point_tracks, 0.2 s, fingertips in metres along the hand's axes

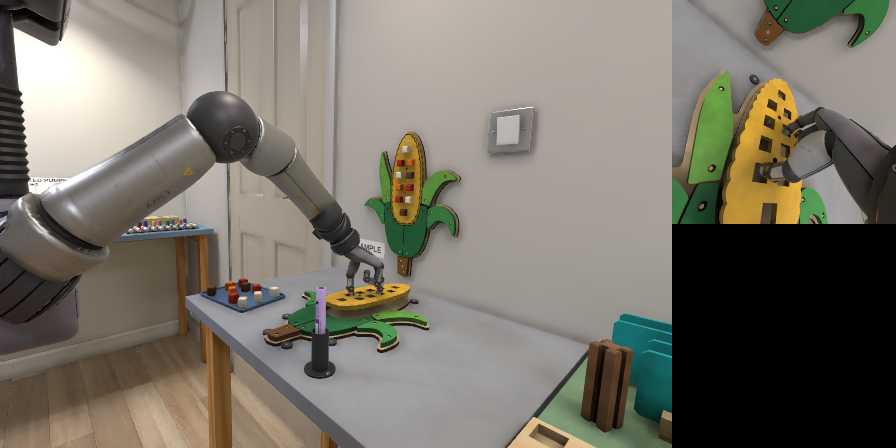R 65 152 744, -2 99 12, 97 -1 24, 31, tips 13 9 105, 12 68 105, 5 38 52, -8 35 47. Base. Camera 286, 2 -99 -13
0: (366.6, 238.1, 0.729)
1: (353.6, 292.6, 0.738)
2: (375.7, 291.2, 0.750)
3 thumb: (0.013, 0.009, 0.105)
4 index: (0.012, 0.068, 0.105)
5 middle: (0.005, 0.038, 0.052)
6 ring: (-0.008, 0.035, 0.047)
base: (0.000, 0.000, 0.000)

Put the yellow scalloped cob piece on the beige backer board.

0: (367.2, 240.0, 0.728)
1: (357.6, 294.3, 0.739)
2: (373.2, 293.4, 0.747)
3 thumb: (0.014, 0.025, 0.103)
4 index: (0.014, 0.052, 0.103)
6 ring: (-0.008, 0.035, 0.048)
